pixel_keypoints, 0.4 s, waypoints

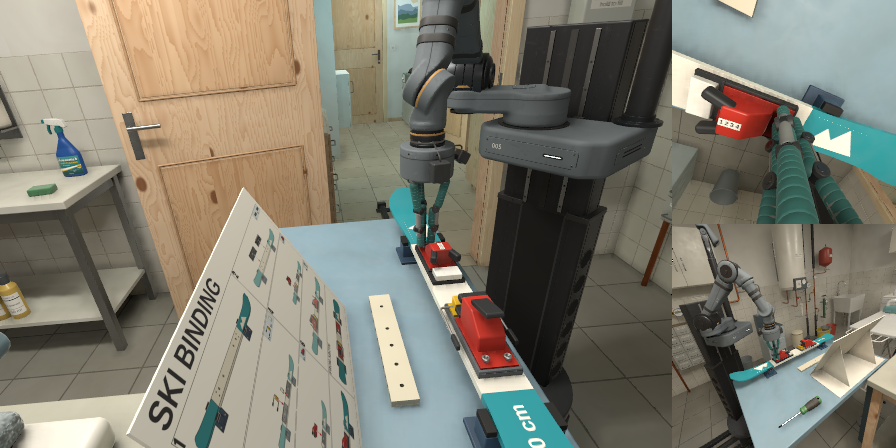R 185 30 783, 8 90 42, -93 -9 35, 10. Base. Camera 471, -7 -89 -45

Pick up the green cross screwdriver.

R588439500598521496576518503 B500499500
